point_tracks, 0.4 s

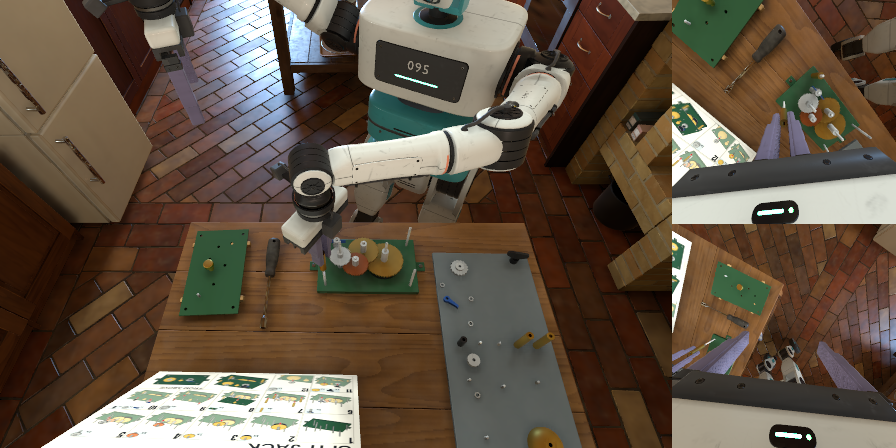R -288 -258 735, 3 56 83, -30 -79 54, 128. L -30 64 748, 3 56 83, 58 -68 44, 14. Base. Camera 812, -3 -56 -83
0: (168.0, 37.1, 0.635)
1: (196.1, 118.4, 0.695)
2: (189.6, 74.8, 0.775)
10: (316.2, 221.5, 0.648)
11: (325.4, 248.4, 0.755)
12: (315.6, 260.2, 0.741)
base: (0.000, 0.000, 0.000)

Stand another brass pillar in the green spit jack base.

0: (168.0, 37.0, 0.635)
1: (196.1, 118.4, 0.695)
2: (189.6, 74.7, 0.775)
10: (316.6, 224.0, 0.656)
11: (323.7, 252.6, 0.760)
12: (317.9, 259.7, 0.751)
